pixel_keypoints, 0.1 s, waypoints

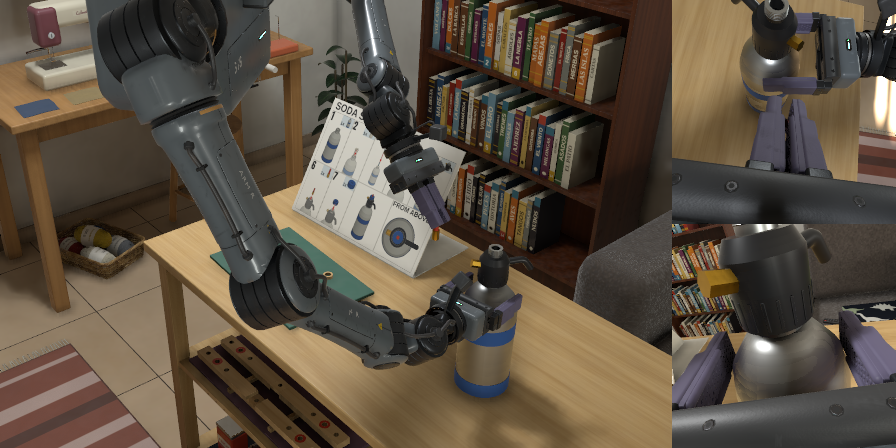R 274 120 1498, 67 -32 67, 74 34 -57, 90. L 182 -9 1512, 44 89 -9, -77 32 -55, 7. Base. Camera 1847, 0 -86 -51

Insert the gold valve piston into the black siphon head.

R613640501629584499677617502 L589385479617478480625471477 B500500500
